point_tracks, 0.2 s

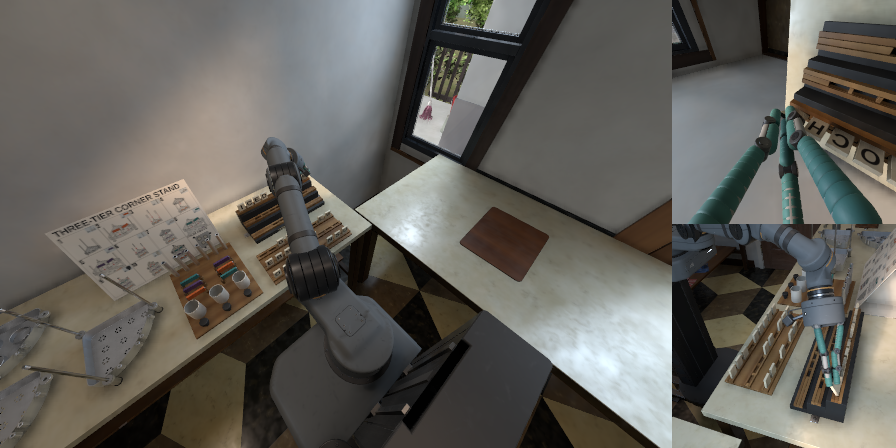R -148 -253 1099, 26 5 96, 10 99 -7, 10. Base. Camera 824, 0 -65 -76
0: (294.2, 164.1, 0.983)
1: (304.6, 168.4, 1.100)
2: (305.1, 174.4, 1.098)
base: (0.000, 0.000, 0.000)

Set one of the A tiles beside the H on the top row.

0: (293.8, 165.7, 0.986)
1: (304.5, 169.4, 1.102)
2: (305.1, 174.9, 1.101)
